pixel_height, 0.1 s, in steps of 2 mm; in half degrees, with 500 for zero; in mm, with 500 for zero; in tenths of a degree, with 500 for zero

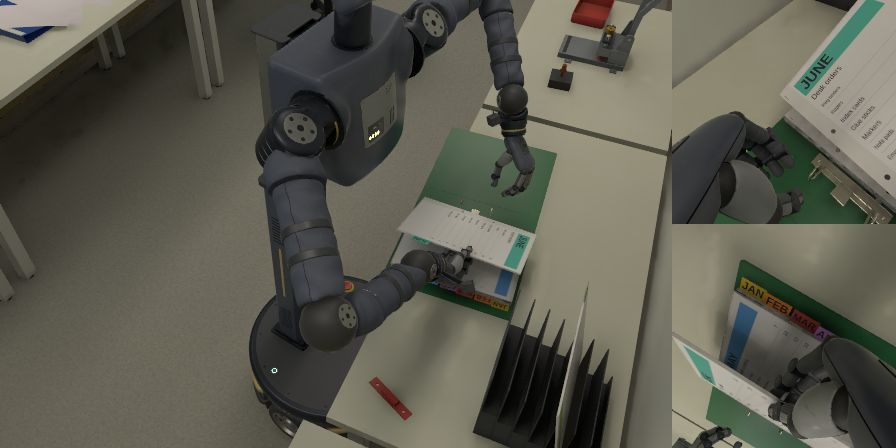R 299 1119 950, 61 6 79, 4 99 -10, 0, tips 15 40 125, 22 53 125, 3 54 125, -13 52 121, -27 52 108. L 419 1134 1184, -36 93 -10, -68 -19 71, 20, tips 15 -29 124, 21 -65 125, 4 -64 126, -13 -65 121, -28 -67 109. Base. Camera 1990, 0 73 68, 100 0 0

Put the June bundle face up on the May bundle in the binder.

R466253434503498499500t497536480i497480490m502491495r501495498l500500500 L500186428500500500501t500500500m500500500r500500500l500500500 B500500500
